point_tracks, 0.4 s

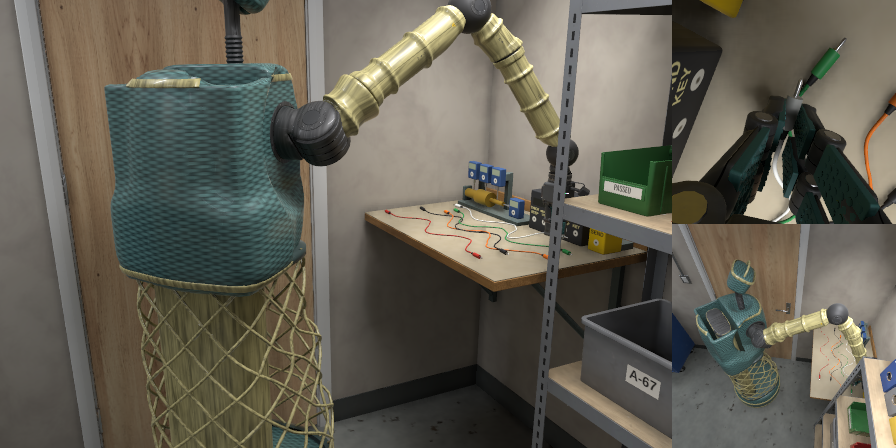R 647 19 1742, 2 96 28, -82 17 -54, 10. Base. Camera 564, -2 -96 -28
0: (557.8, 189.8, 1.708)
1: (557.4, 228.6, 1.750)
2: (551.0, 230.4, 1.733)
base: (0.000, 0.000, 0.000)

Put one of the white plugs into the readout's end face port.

0: (547.6, 182.1, 1.719)
1: (544.7, 221.0, 1.760)
2: (543.7, 222.7, 1.743)
